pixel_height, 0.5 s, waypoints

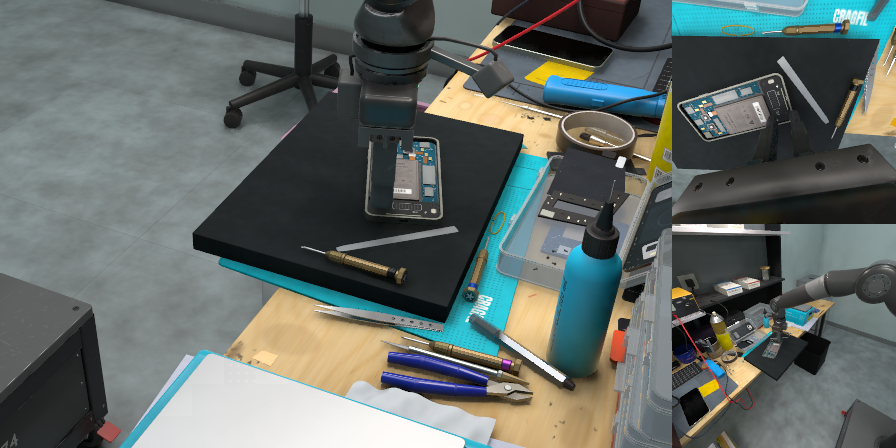R 61 478 754, 0 100 0, -9 0 -100, 19. Camera 532, 2 57 82, 100 -4 0

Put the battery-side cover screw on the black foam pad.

R379182051500497500500
